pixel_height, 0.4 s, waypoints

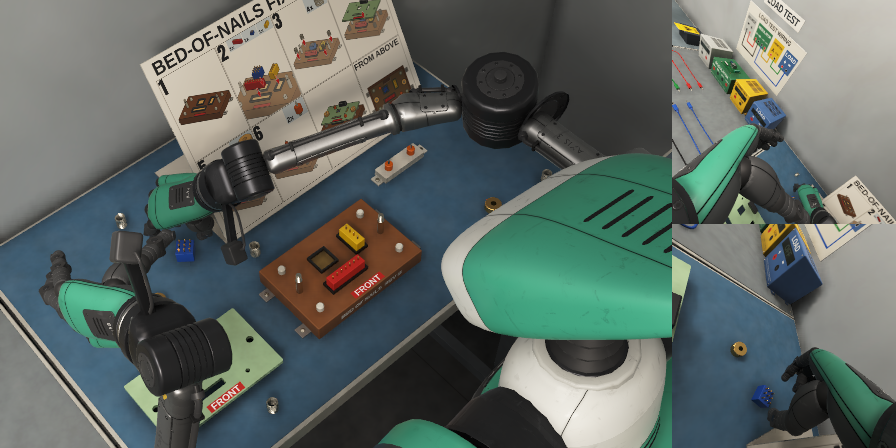R -240 1099 820, -6 95 30, -100 -5 -5, 27, tips 15 17 125, 15 76 126, 6 44 74, -10 40 66, -21 39 60. L -243 797 573, 0 40 92, 97 -23 10, 96, tips 15 12 123, 21 -106 124, 4 -106 125, -13 -107 122, -28 -104 102. Camera 1156, -1 80 61, 100 1 0

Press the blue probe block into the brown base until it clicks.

R180236050500500500499t500500500i500500500m500500500r500500500l500500500 L111250359
